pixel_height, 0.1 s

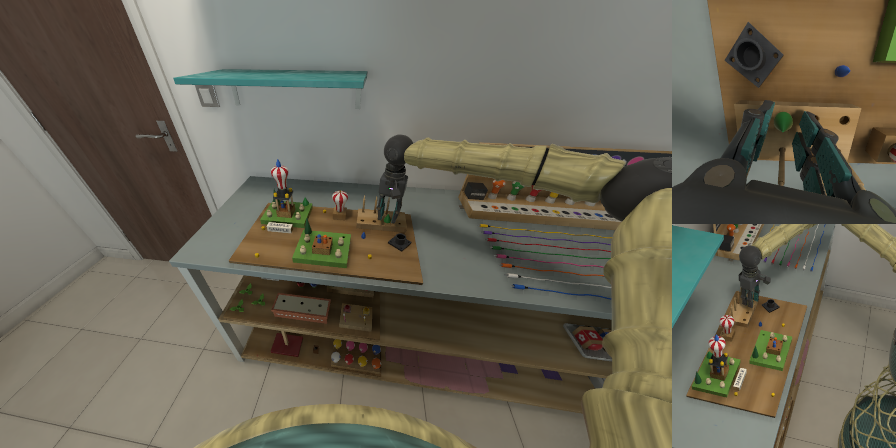R 186 480 661, 0 100 0, -92 1 39, 36. Camera 554, 0 62 78, 100 0 0

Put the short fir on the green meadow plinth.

R387216062500500500500
